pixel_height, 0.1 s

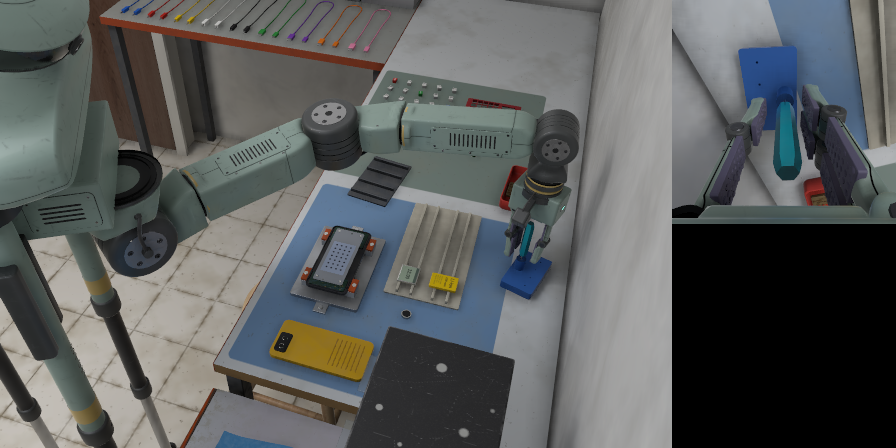R 339 857 842, -1 100 0, -78 -1 62, 33. Base. Camera 926, -1 69 73, 100 1 0

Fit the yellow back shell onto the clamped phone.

R524247069500500500503
